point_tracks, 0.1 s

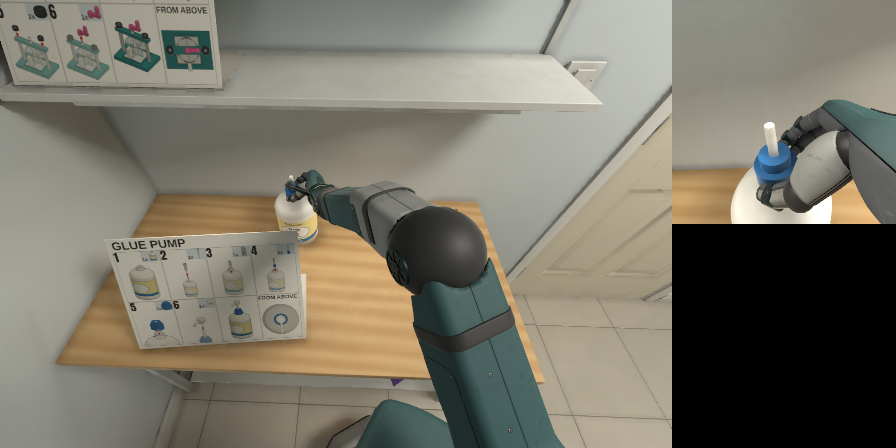R -119 -96 843, -68 21 71, 34 -77 55, 41, tips 15 17 124, 21 73 125, 4 72 125. Base. Head 34 50. Camera 778, 0 -64 -77
0: (320.3, 176.4, 0.759)
1: (289.2, 197.3, 0.827)
2: (297.9, 182.5, 0.860)
3: (0.015, 0.017, 0.124)
4: (0.021, 0.073, 0.125)
5: (0.004, 0.072, 0.125)
base: (0.000, 0.000, 0.000)
head: (0.593, 0.875)

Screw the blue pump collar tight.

0: (319.9, 175.9, 0.757)
1: (290.1, 195.5, 0.830)
2: (296.7, 184.2, 0.855)
3: (0.016, 0.025, 0.124)
4: (0.021, 0.067, 0.125)
5: (0.004, 0.070, 0.125)
head: (0.590, 0.873)
